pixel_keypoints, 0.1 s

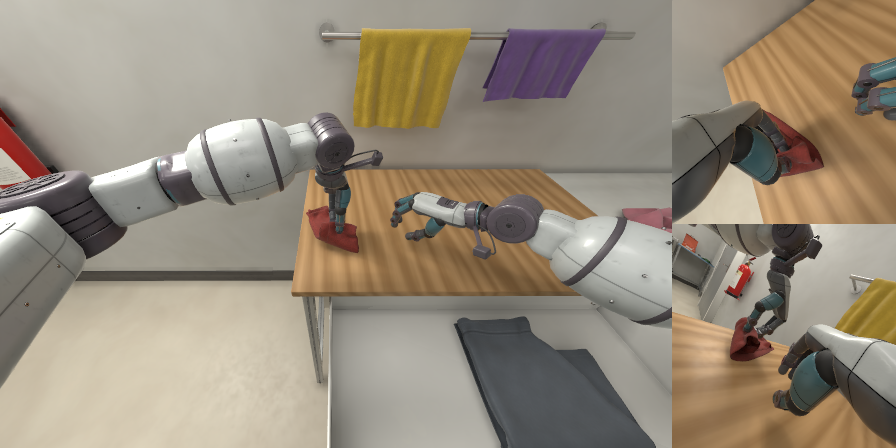R 188 11 663, -35 44 83, -66 -74 12, 30, tips 21 33 153, 30 83 155, 6 84 154. L 9 6 664, 2 95 32, 3 32 -95, 3, tips 22 -49 151, 28 -72 153, 6 -71 153. Base. Head 0 42. Camera 673, 0 -74 -67

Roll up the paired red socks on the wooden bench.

R596472500574517499559492501t500500499i500501500 L498435532501500520501498508t503474489i501520493m500508496 B500500500
